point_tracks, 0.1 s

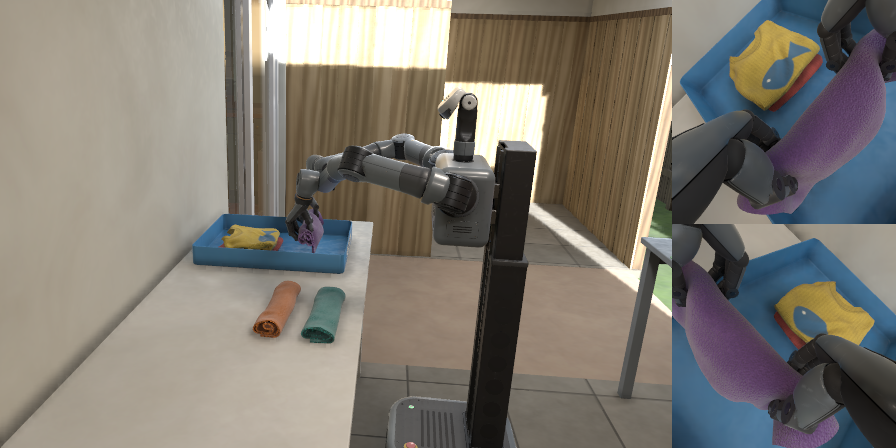R -95 -13 2302, 37 90 24, -91 40 -7, 17, tips 18 31 123, 25 64 124, 6 64 124, -14 60 121. L -109 40 2141, 39 89 25, 86 -25 -44, 13, tips 16 -32 123, 25 -61 124, 6 -62 124, -14 -58 121. Base. Camera 1605, 3 -95 -30
0: (299.0, 192.1, 2.273)
1: (315.1, 218.0, 2.303)
2: (306.6, 221.7, 2.301)
3: (0.018, 0.031, 0.123)
4: (0.025, 0.064, 0.124)
5: (0.006, 0.064, 0.124)
6: (-0.014, 0.060, 0.121)
10: (291.9, 204.6, 2.112)
11: (309.0, 233.0, 2.134)
12: (301.4, 235.1, 2.148)
13: (0.016, -0.032, 0.123)
14: (0.025, -0.061, 0.124)
15: (0.006, -0.062, 0.124)
16: (-0.014, -0.058, 0.121)
base: (0.000, 0.000, 0.000)

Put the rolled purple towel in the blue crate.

0: (299.7, 197.2, 2.283)
1: (315.0, 223.2, 2.311)
2: (310.0, 225.6, 2.310)
3: (0.018, 0.039, 0.121)
4: (0.025, 0.060, 0.124)
5: (0.006, 0.063, 0.124)
6: (-0.014, 0.060, 0.120)
10: (292.7, 210.0, 2.121)
11: (309.1, 238.1, 2.145)
12: (304.6, 239.6, 2.154)
13: (0.018, -0.040, 0.121)
14: (0.025, -0.057, 0.123)
15: (0.006, -0.060, 0.123)
16: (-0.014, -0.057, 0.121)
